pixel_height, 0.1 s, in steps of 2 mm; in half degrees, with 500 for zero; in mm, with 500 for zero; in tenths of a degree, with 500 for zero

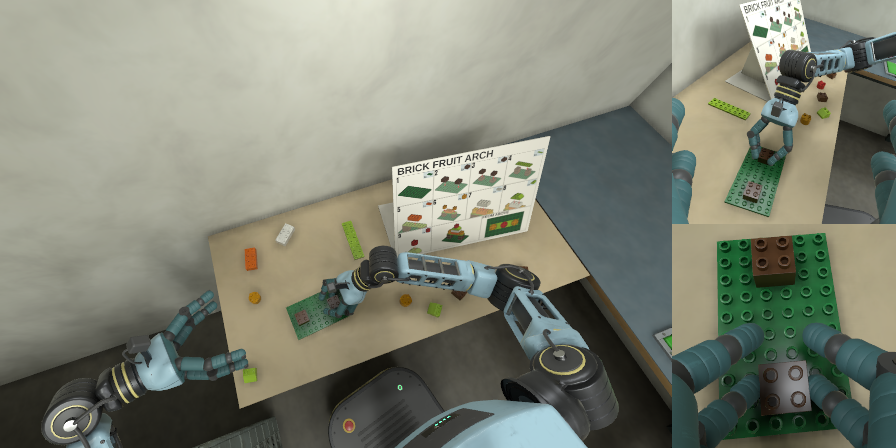R -38 891 205, -59 78 -21, -34 0 94, 22, tips 19 -19 131, 19 19 131, -19 21 131, -19 -21 131. L -215 594 91, 79 27 54, 60 -19 -78, 112, tips 19 66 131, 19 -66 131, -19 -66 131, -19 66 131. Base. Camera 1708, -2 89 45, 100 3 0

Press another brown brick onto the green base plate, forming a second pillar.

R329301408500500500547t500471500i500529500m500505499r500495499 L221328557 B500500500
